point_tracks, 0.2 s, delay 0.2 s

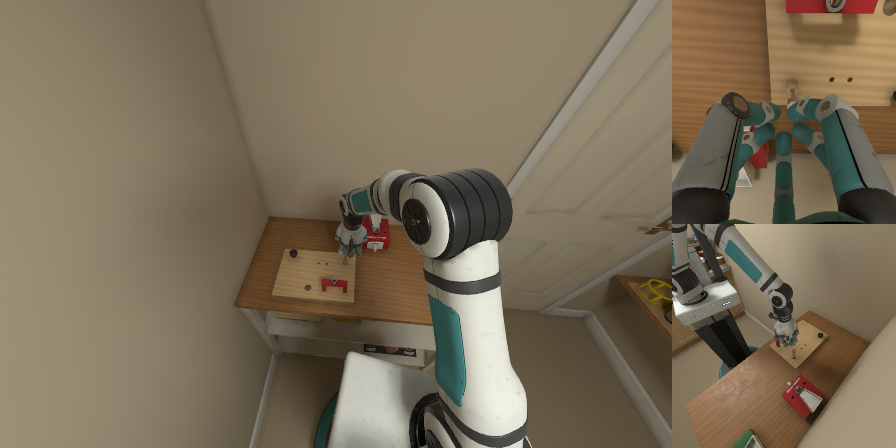R 55 89 883, 1 60 80, -52 -68 52, 20, tips 0 -20 144, 18 -6 143, 10 14 143, -10 14 144, -17 -5 144. Base. Camera 888, 0 -67 -74
0: (350.8, 228.1, 0.787)
1: (352.2, 250.0, 0.873)
2: (346.6, 242.4, 0.893)
3: (0.000, -0.020, 0.144)
4: (0.018, -0.006, 0.143)
5: (0.010, 0.014, 0.143)
6: (-0.010, 0.014, 0.144)
7: (-0.017, -0.005, 0.144)
base: (0.000, 0.000, 0.000)

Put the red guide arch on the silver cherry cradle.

0: (336.8, 249.3, 0.757)
1: (340.2, 273.4, 0.832)
2: (332.9, 262.9, 0.861)
3: (0.000, -0.024, 0.147)
4: (0.023, -0.008, 0.146)
5: (0.014, 0.020, 0.146)
6: (-0.014, 0.019, 0.146)
7: (-0.023, -0.007, 0.146)
